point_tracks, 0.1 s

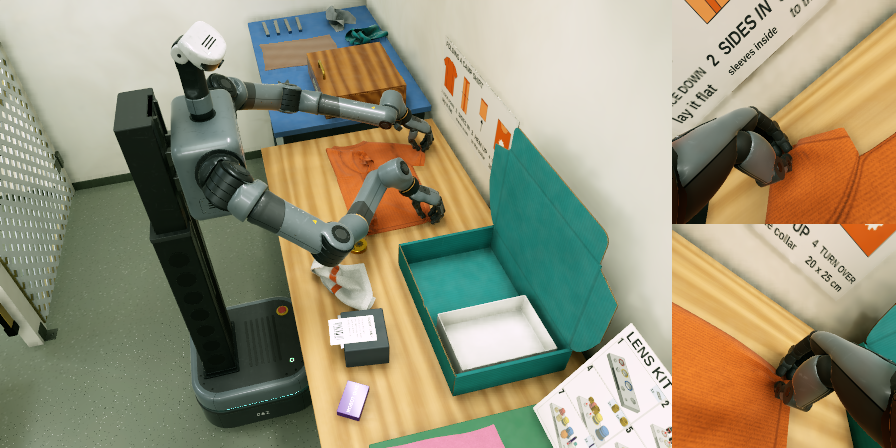R 285 -29 1746, 6 72 69, 100 -7 -1, 9, tips 17 38 121, 25 61 123, 6 66 123, -14 64 121. L 304 -276 2005, 6 73 69, -99 15 -8, 3, tips 18 -43 119, 25 -60 122, 6 -64 123, -14 -65 121. Base. Camera 1214, -6 -72 -69
0: (427.3, 184.7, 1.664)
1: (420.5, 214.3, 1.746)
2: (429.8, 213.6, 1.746)
3: (0.017, 0.038, 0.121)
4: (0.025, 0.061, 0.123)
5: (0.006, 0.066, 0.123)
6: (-0.014, 0.064, 0.121)
10: (420.1, 119.0, 1.923)
11: (415.5, 147.6, 2.004)
12: (421.6, 146.7, 2.006)
13: (0.018, -0.043, 0.119)
14: (0.025, -0.060, 0.122)
15: (0.006, -0.064, 0.123)
16: (-0.014, -0.065, 0.121)
base: (0.000, 0.000, 0.000)

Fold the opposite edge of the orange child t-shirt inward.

0: (426.7, 185.6, 1.666)
1: (421.3, 215.1, 1.748)
2: (427.6, 214.7, 1.748)
3: (0.018, 0.045, 0.118)
4: (0.024, 0.056, 0.122)
5: (0.006, 0.063, 0.123)
6: (-0.014, 0.061, 0.121)
10: (419.3, 119.9, 1.926)
11: (415.0, 148.4, 2.007)
12: (420.3, 147.7, 2.009)
13: (0.020, -0.053, 0.114)
14: (0.024, -0.053, 0.120)
15: (0.006, -0.059, 0.122)
16: (-0.014, -0.061, 0.121)
